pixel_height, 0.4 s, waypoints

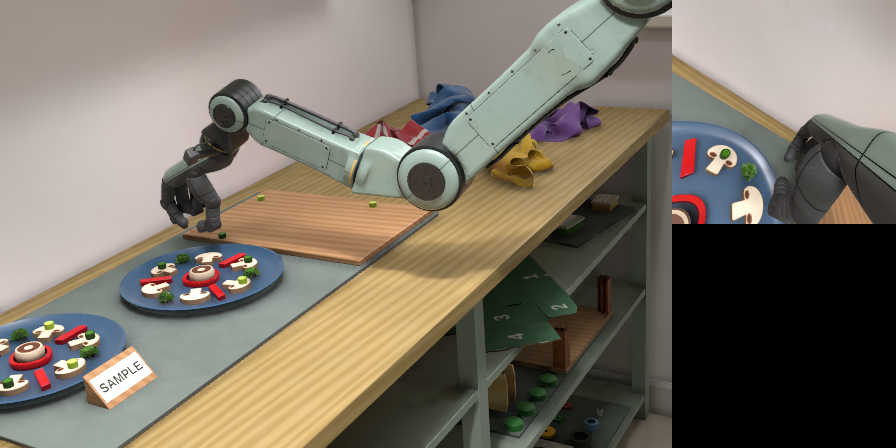R -304 570 1599, -2 100 2, -76 -3 65, 15, tips 22 32 129, 23 80 131, 8 52 89, -13 48 80. Base. Camera 627, -3 34 94, 99 10 0

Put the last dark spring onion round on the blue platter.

R220226039500500500501t500500500i500500499m500500500r500500500 B500500500
